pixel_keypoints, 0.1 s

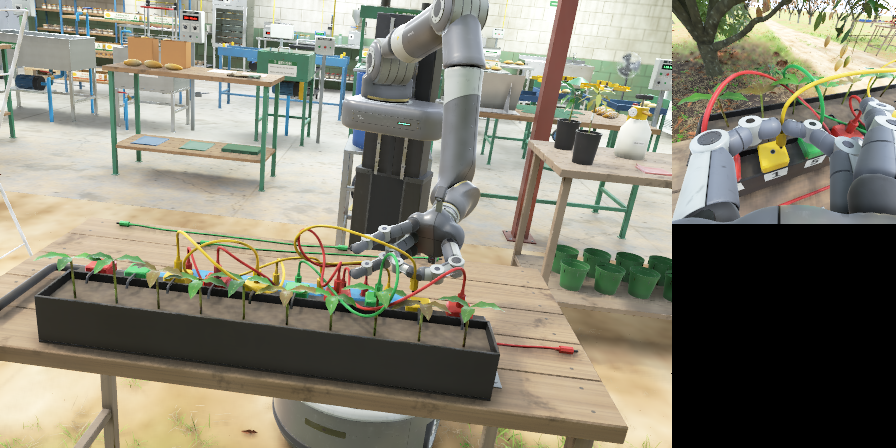R 136 89 1016, -42 53 -74, -91 -21 36, 0, tips 0 -16 158, 30 105 171, 0 8 160, -30 108 170. Base. Camera 572, 9 -94 -34

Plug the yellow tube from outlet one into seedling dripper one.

R596518500580576501572572499t500504498i500492504m500494497r500496503
